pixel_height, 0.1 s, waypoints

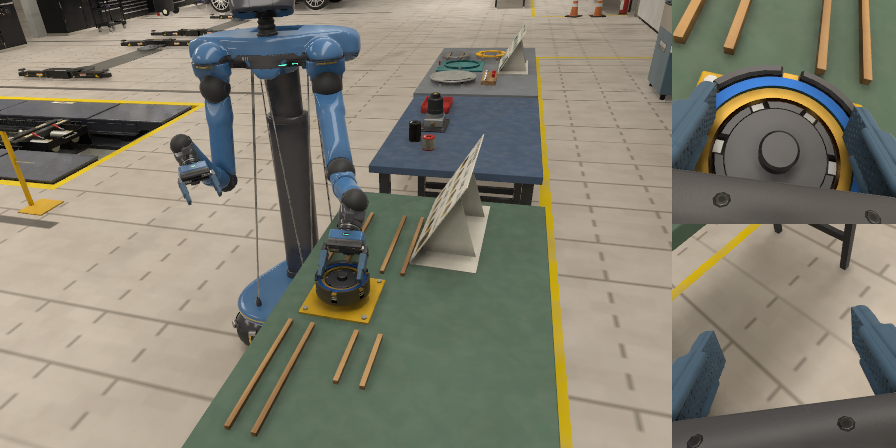R -484 716 1519, 42 57 -71, -86 -1 -51, 94. L -36 763 1088, -22 54 -81, -97 0 26, 94. Base. Camera 848, -3 49 87, 100 6 0

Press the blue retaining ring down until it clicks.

R203196132500500500500 L340280068504500499500 B500500500
